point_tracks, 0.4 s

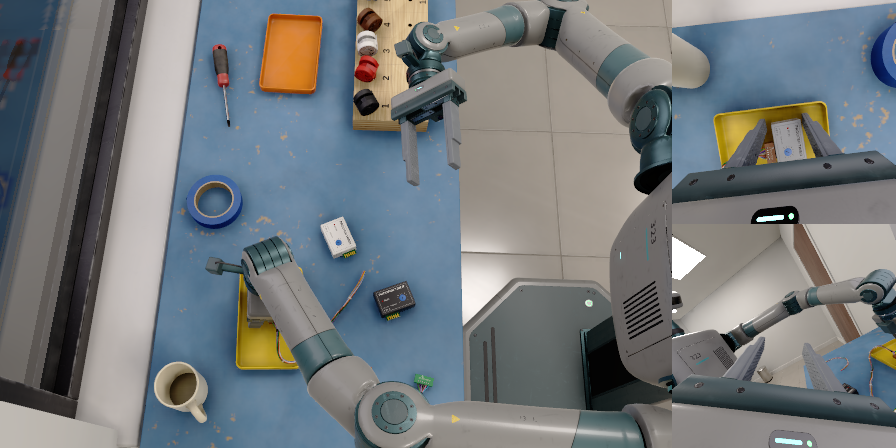R 160 -91 1134, 0 90 -45, -74 30 60, 70. L -158 157 1339, -19 37 91, -3 -93 37, 66. Camera 1322, -2 -36 -93
0: (427.4, 108.4, 1.188)
1: (455.0, 158.3, 1.107)
2: (409.9, 177.3, 1.161)
10: (259.5, 286.0, 1.229)
11: (254.6, 282.4, 1.355)
12: (253.8, 325.2, 1.323)

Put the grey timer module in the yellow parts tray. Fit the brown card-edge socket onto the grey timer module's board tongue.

0: (427.6, 108.5, 1.187)
1: (455.1, 158.4, 1.107)
2: (410.0, 177.3, 1.161)
10: (259.7, 280.1, 1.193)
11: (254.3, 276.6, 1.318)
12: (253.5, 320.5, 1.287)
